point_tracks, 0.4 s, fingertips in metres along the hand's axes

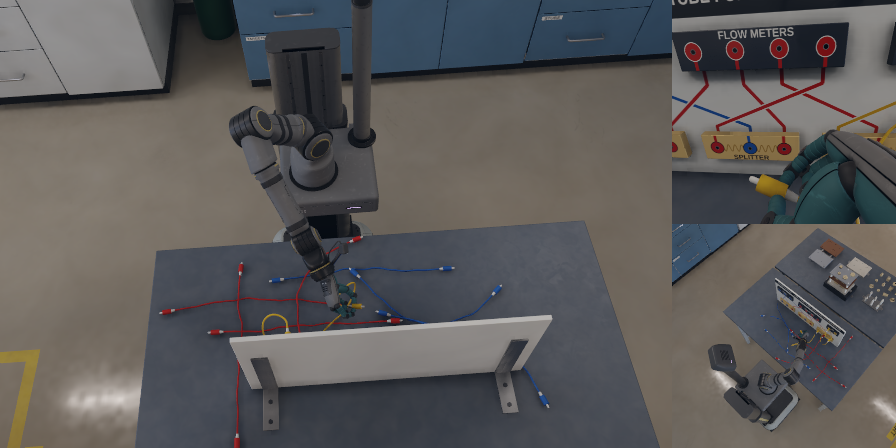R 50 217 1587, 74 48 47, -20 83 -53, 3, tips 14 27 90, 16 47 91, 5 38 53. Base. Camera 1574, -3 -54 -84
0: (319.5, 287.6, 1.530)
1: (355.5, 304.0, 1.593)
2: (353.8, 312.0, 1.581)
3 thumb: (0.014, 0.027, 0.090)
4 index: (0.016, 0.047, 0.091)
5 middle: (0.005, 0.038, 0.053)
base: (0.000, 0.000, 0.000)

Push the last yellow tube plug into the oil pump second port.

0: (310.3, 275.1, 1.511)
1: (349.1, 290.4, 1.570)
2: (347.4, 297.7, 1.560)
3 thumb: (0.017, 0.043, 0.082)
4 index: (0.019, 0.033, 0.083)
